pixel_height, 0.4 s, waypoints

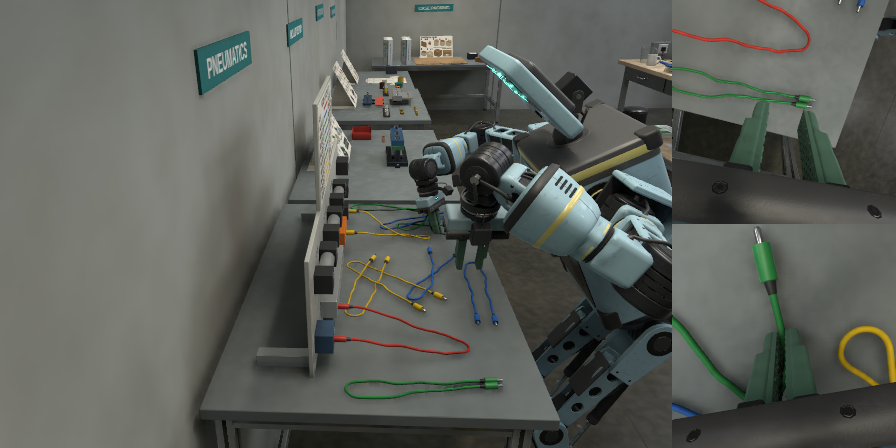R 321 746 1630, 24 95 -18, -59 -1 -81, 5. L 242 482 902, 0 97 25, 100 1 -1, 26. Base. Camera 761, -1 40 91, 100 2 0

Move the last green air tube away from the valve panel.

R438229018500504500495 L468261280 B500500500
